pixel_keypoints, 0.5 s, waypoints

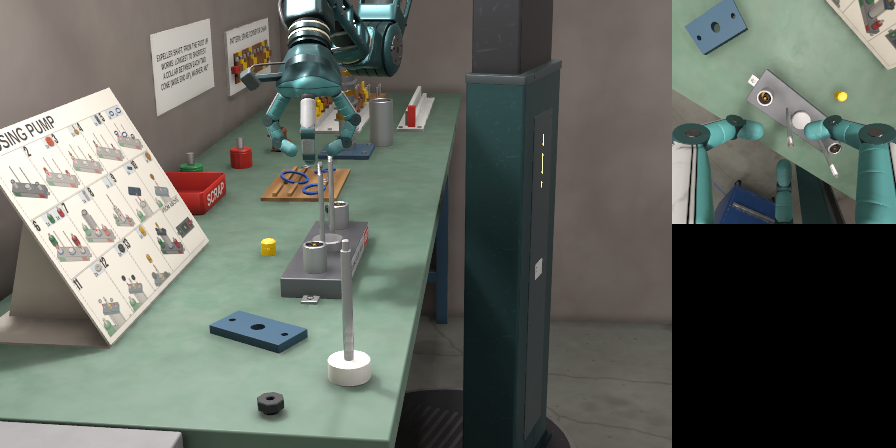R -35 -95 1310, 2 96 29, 3 -29 96, 50, tips 0 -34 139, 29 17 138, -29 17 139. Base. Camera 477, -3 -96 -29

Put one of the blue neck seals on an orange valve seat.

R468270615470389618476372614t500500500i501500500m500500500 B500500500
